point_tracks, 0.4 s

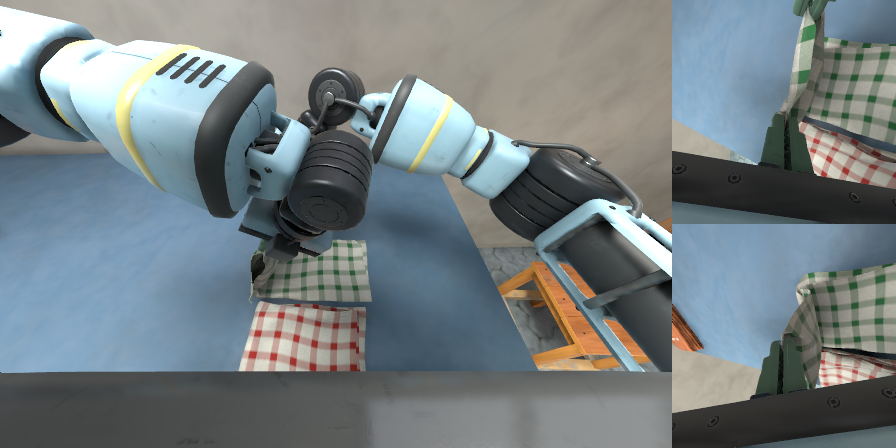R -111 -57 443, -55 61 57, 83 38 40, 2. L -112 35 371, -53 36 77, 84 36 40, 3. Base. Head 0 52. Camera 1306, 0 -62 -78
0: (307.8, 145.4, 0.374)
1: (273.3, 191.8, 0.438)
2: (283.8, 196.7, 0.447)
10: (295.6, 216.9, 0.279)
11: (274.0, 246.4, 0.376)
12: (260.5, 241.9, 0.367)
base: (0.000, 0.000, 0.000)
head: (-0.001, 0.902)

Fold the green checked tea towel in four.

0: (328.7, 161.7, 0.398)
1: (295.0, 204.4, 0.465)
2: (303.7, 208.1, 0.472)
10: (324.3, 233.7, 0.303)
11: (299.1, 258.0, 0.402)
12: (285.9, 253.7, 0.392)
head: (-0.003, 0.900)
